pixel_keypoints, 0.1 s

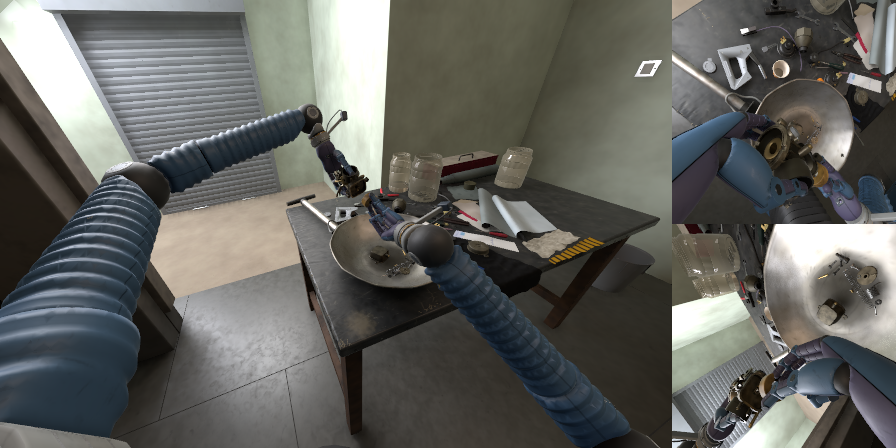R 106 -63 643, -51 -71 49, 11 50 86, 28, tips 15 21 144, 23 64 142, 6 64 142, -9 35 59. L 51 -139 697, 54 71 -45, -9 -49 -87, 76, tips 11 -11 142, 22 -102 142, 8 -101 141, -10 -98 137. Camera 538, -6 -84 -54

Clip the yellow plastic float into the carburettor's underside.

R561505527534455525533466504t500506500i500496499m499497499r500500500 L493399493516418510515444489t504465495i499536499m498519499r500502500
